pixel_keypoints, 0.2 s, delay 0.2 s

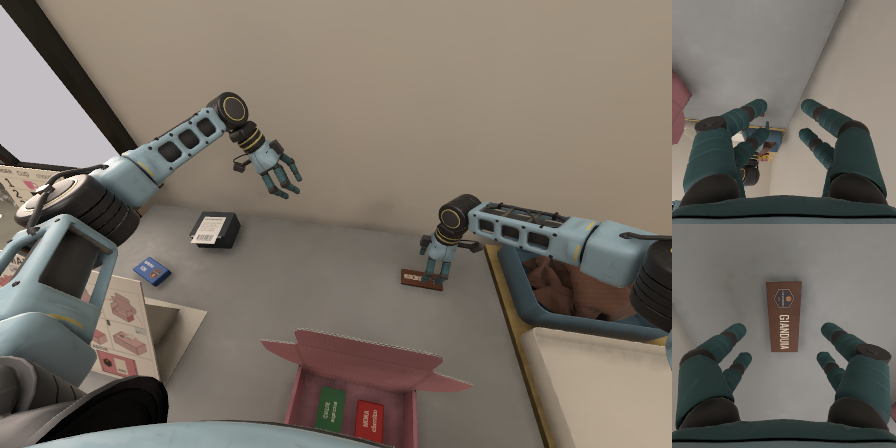R 272 121 680, 0 66 75, -19 74 -65, 78, tips 19 -47 131, 19 47 131, -19 47 131, -19 -47 131. L -121 -103 635, 50 60 63, 1 -73 69, 35, tips 19 26 131, 19 -25 131, -19 -25 131, -19 26 131. Base. Camera 1481, 0 -66 -75

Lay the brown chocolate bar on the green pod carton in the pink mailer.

R603533535589550525590588538t500504500i500494500m500494500r500506500 L424390500456432504453452496t500500500i500500500m500500500r500500500 B500500500
